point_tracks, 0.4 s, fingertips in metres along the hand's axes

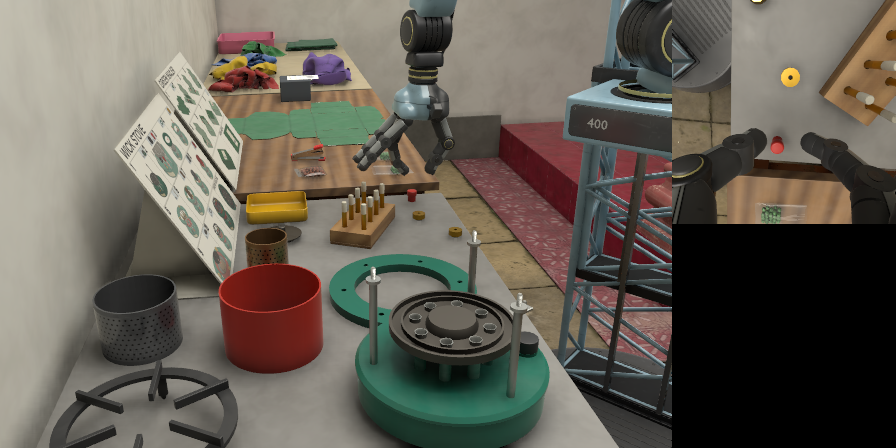R 174 -127 1405, -2 92 38, -99 5 -16, 34, tips 0 -30 176, 30 125 157, 0 27 178, -30 123 159. Base. Camera 540, -3 -92 -39
0: (419.8, 108.2, 1.360)
1: (428.3, 163.3, 1.410)
2: (404.0, 164.1, 1.401)
3 thumb: (0.000, -0.030, 0.176)
4 index: (0.030, 0.125, 0.157)
5 middle: (0.000, 0.027, 0.178)
6 ring: (-0.030, 0.123, 0.159)
base: (0.000, 0.000, 0.000)

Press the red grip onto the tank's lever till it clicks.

0: (414.6, 119.4, 1.422)
1: (423.0, 172.3, 1.469)
2: (399.3, 172.1, 1.466)
6 ring: (-0.030, 0.125, 0.157)
